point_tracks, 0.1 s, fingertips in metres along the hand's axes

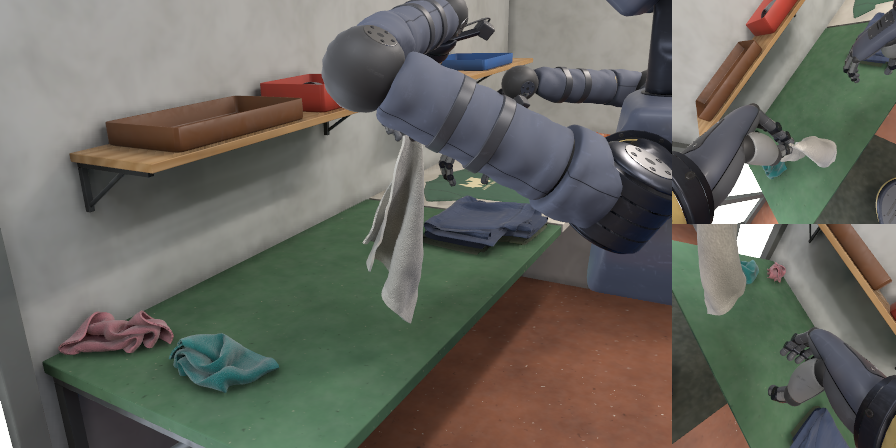R 285 -97 1372, 5 95 32, -100 3 6, 52, tips 15 13 125, 21 81 126, 4 80 125, -12 81 122, -27 83 110. L 132 -160 1116, 5 94 32, 50 26 -82, 0, tips 14 -42 124, 22 -52 126, 8 -52 127, -13 -47 122, -28 -49 109. Base. Camera 647, -5 -95 -32
0: (468.2, 122.1, 1.333)
1: (484.4, 177.0, 1.369)
2: (450.5, 178.4, 1.374)
3 thumb: (0.015, 0.013, 0.125)
4 index: (0.021, 0.081, 0.126)
5 middle: (0.004, 0.080, 0.125)
6 ring: (-0.012, 0.081, 0.122)
7 little: (-0.027, 0.083, 0.110)
10: (409.4, 61.3, 1.077)
11: (413.7, 132.5, 1.108)
12: (406.9, 130.9, 1.124)
13 thumb: (0.014, -0.042, 0.124)
14 index: (0.022, -0.052, 0.126)
15 middle: (0.008, -0.052, 0.127)
16 ring: (-0.013, -0.047, 0.122)
17 little: (-0.028, -0.049, 0.109)
base: (0.000, 0.000, 0.000)

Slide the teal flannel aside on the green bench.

0: (466.5, 122.8, 1.335)
1: (482.9, 177.5, 1.372)
2: (449.1, 178.9, 1.376)
6 ring: (-0.013, 0.082, 0.122)
10: (407.2, 62.3, 1.080)
11: (411.8, 133.3, 1.111)
12: (404.9, 131.7, 1.127)
13 thumb: (0.022, -0.086, 0.097)
14 index: (0.018, -0.023, 0.112)
15 middle: (0.005, -0.038, 0.118)
17 little: (-0.028, -0.050, 0.109)
